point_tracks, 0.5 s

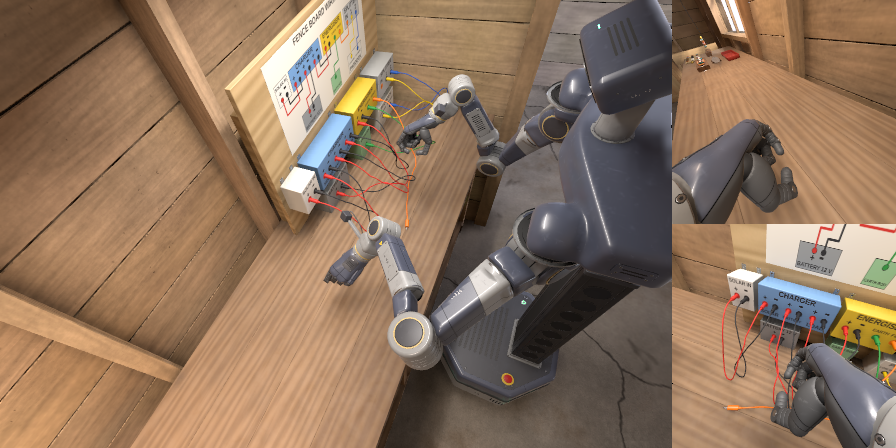R 249 -222 1121, 0 86 51, -87 -25 43, 10, tips 17 29 106, 18 65 108, 7 43 74, -10 40 66, -22 39 59. L 2 144 1055, -17 29 94, 68 -66 32, 10, tips 18 -29 106, 17 -65 108, 7 -43 74, -10 -40 66, -21 -39 59. Base. Camera 1047, -16 -57 -81
0: (416.2, 116.8, 1.060)
1: (416.2, 155.3, 1.114)
2: (407.3, 153.7, 1.127)
3: (0.017, 0.029, 0.106)
4: (0.018, 0.065, 0.108)
5: (0.007, 0.043, 0.074)
6: (-0.010, 0.040, 0.066)
7: (-0.022, 0.039, 0.059)
10: (343.0, 262.8, 0.942)
11: (338.9, 266.6, 1.060)
12: (332.2, 273.5, 1.050)
13: (0.018, -0.029, 0.106)
14: (0.017, -0.065, 0.108)
15: (0.007, -0.043, 0.074)
16: (-0.010, -0.040, 0.066)
17: (-0.021, -0.039, 0.059)
base: (0.000, 0.000, 0.000)

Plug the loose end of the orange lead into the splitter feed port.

0: (406.9, 161.6, 1.100)
1: (411.4, 195.8, 1.155)
2: (402.1, 195.8, 1.162)
4: (0.017, 0.065, 0.108)
5: (0.007, 0.044, 0.074)
7: (-0.021, 0.039, 0.059)
15: (0.007, -0.044, 0.075)
16: (-0.010, -0.040, 0.065)
